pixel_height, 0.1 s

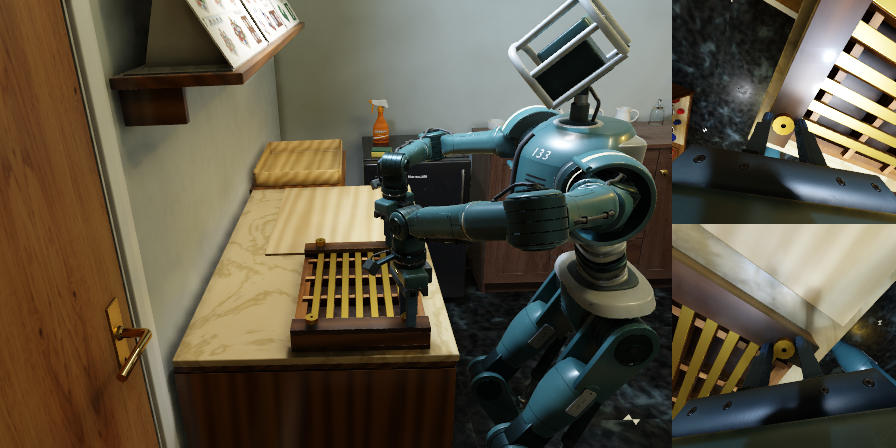R 130 635 1369, 0 100 0, 71 0 70, 33. L 121 636 991, 0 100 0, -18 0 98, 33. Base. Camera 708, -2 39 92, 100 4 0

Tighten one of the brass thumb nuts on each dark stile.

R394238073500444500500 L407314072500444500500 B500500500
